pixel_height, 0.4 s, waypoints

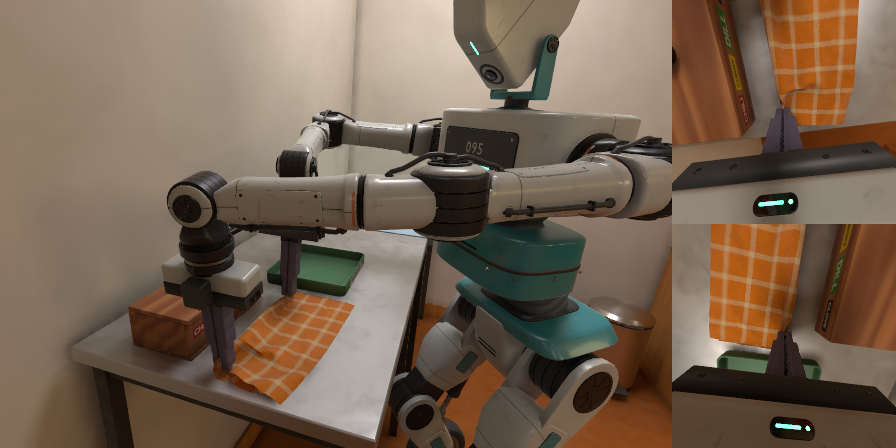R -84 374 694, -3 99 -10, -95 0 31, 2. L -156 376 470, 3 99 10, 95 0 -30, 2. Base. Camera 396, 1 31 95, 100 -4 0

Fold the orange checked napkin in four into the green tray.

R289281037500500500501 L224349036500500500502 B500500500
